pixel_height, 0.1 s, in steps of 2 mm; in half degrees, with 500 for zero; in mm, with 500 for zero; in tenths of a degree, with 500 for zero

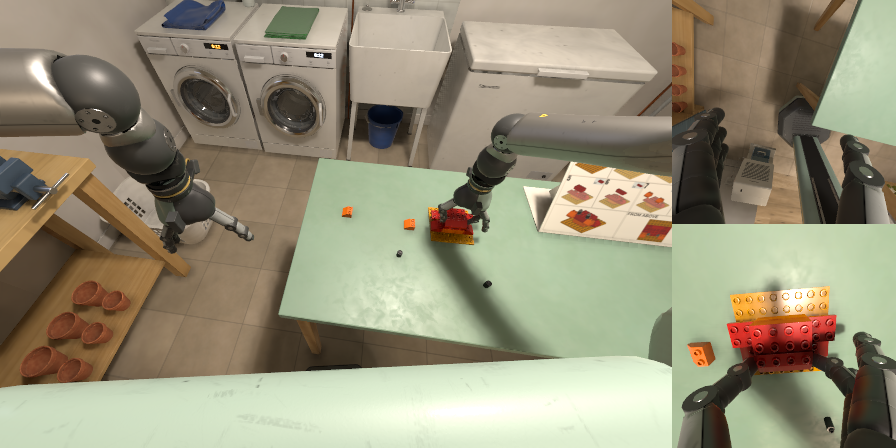R 361 651 455, 0 100 0, 99 0 -12, 57, tips 0 -38 144, 23 83 143, 0 36 146, -23 79 145. L -258 468 284, 0 100 0, 100 0 4, 126, tips 0 76 145, 23 -74 147, 0 -74 147, -23 -74 147. Base. Camera 1528, 0 83 56, 100 0 0

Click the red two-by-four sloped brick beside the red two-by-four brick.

R457219438500500500485t500529493i500500500m500458485r500500500 L210236530 B500500500
